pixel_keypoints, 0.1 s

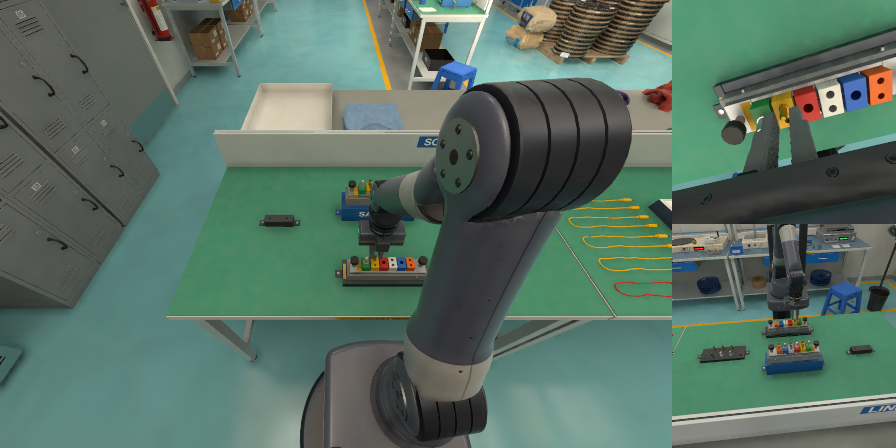R 112 83 707, 0 63 78, 100 0 0, 13. Base. Head 0 52. Camera 713, 0 -62 -78

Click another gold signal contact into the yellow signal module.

R551494481538536483551536483 B500500500
